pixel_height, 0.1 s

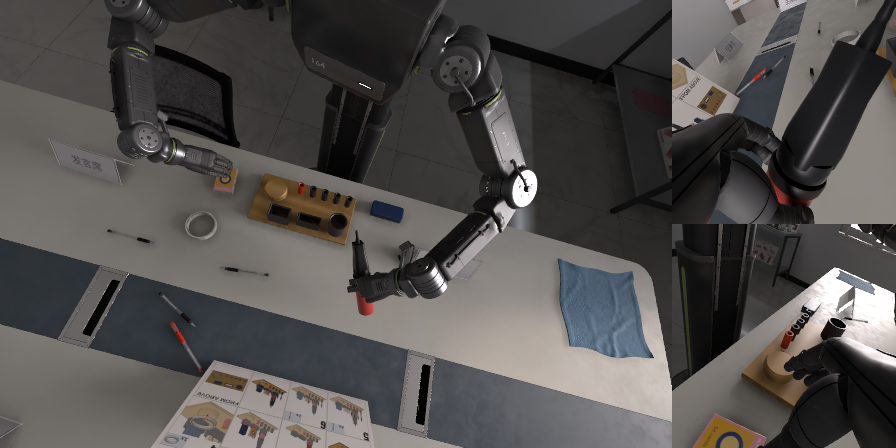R -243 770 499, 5 93 37, 99 -1 -12, 81, tips 13 -10 103, 18 89 104, 3 90 105, -11 90 102, -24 88 86. L 181 807 184, -6 97 25, 95 -2 30, 38, tips 13 -13 104, 20 -63 105, 5 -64 105, -8 -36 47, -18 -35 43. Base. Camera 935, 12 91 39, 99 -14 0

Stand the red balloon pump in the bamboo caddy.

R211160164 L359261148523501507485t502475494i499513497m500513496r500500500l500500500
